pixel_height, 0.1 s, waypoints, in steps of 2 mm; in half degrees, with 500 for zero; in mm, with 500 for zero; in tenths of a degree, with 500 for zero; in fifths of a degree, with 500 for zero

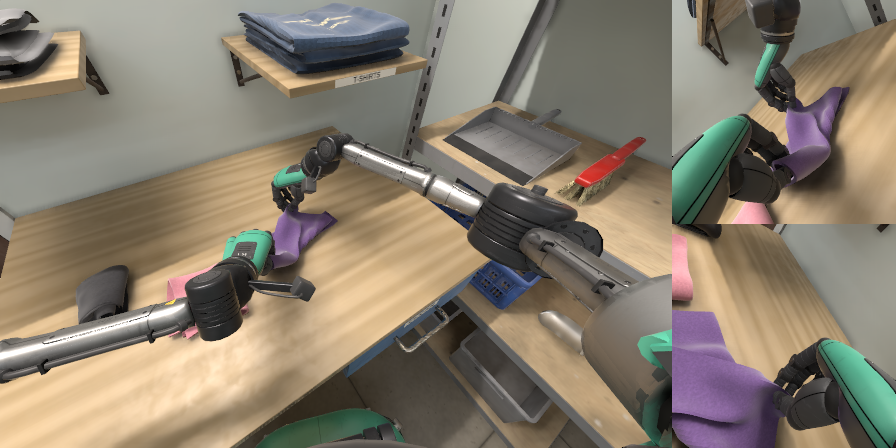R -109 460 474, -6 100 2, -95 -6 30, 0, tips 16 44 122, 22 59 125, 4 58 125, -12 53 122, -27 55 109. L -128 442 294, -1 95 31, 4 31 -95, 0, tips 14 -47 121, 19 -61 127, 4 -55 125, -13 -51 122, -28 -53 110. Base. Head -12 42. Camera 1320, 2 74 67, 100 -2 0

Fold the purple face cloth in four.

R289204434500500501501t503525487i498482493m500492496r500501500l500501500 L268261439t505477488i500521491m501508497r500499500l500499500 B499500500 E499500
